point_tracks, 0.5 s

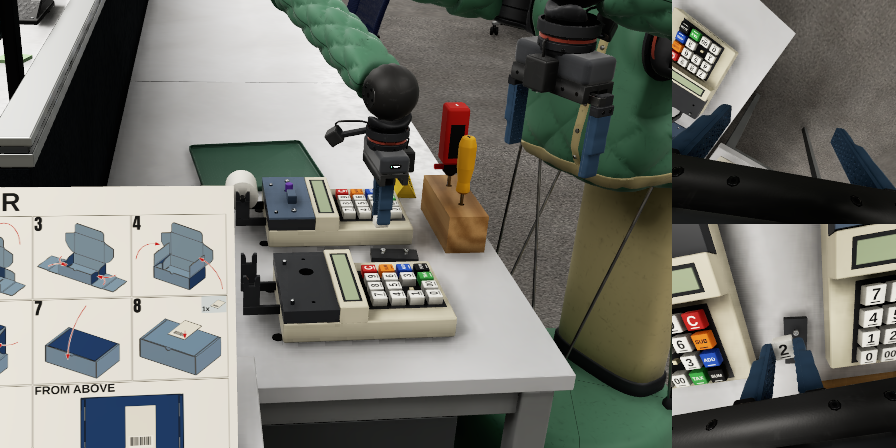R 75 -17 1485, -5 90 44, -22 -44 87, 21. L 249 -87 1049, -5 90 43, 55 38 -74, 110. Base. Camera 711, 5 -90 -43
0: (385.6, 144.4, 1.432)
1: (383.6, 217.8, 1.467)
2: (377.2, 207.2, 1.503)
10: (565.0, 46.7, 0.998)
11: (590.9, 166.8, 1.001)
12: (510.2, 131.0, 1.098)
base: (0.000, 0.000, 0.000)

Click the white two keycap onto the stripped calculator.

0: (412.7, 175.0, 1.325)
1: (407.1, 250.4, 1.368)
2: (404.0, 244.5, 1.386)
10: (565.0, 46.8, 0.998)
11: (590.8, 167.0, 1.001)
12: (510.2, 131.0, 1.098)
